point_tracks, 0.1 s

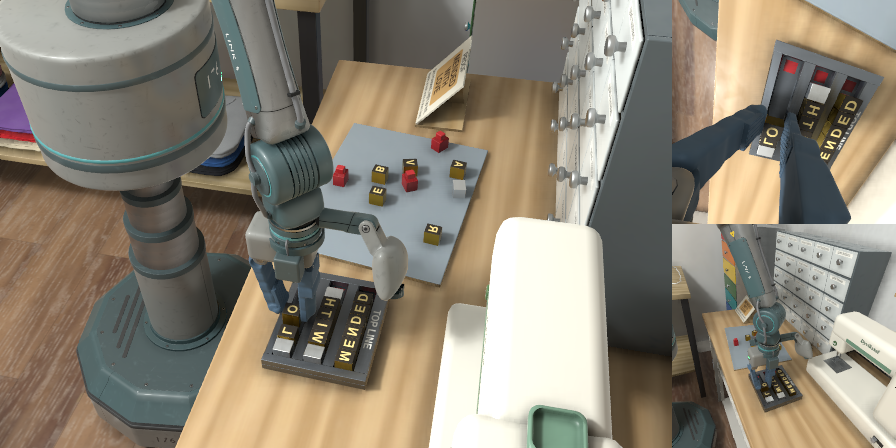R -45 111 991, 3 72 69, 97 16 -20, 23. Camera 1581, -2 -71 -70
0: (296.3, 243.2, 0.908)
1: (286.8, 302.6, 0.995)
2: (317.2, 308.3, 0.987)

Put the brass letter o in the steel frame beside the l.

0: (296.6, 246.9, 0.907)
1: (295.1, 307.4, 0.992)
2: (309.3, 310.1, 0.988)
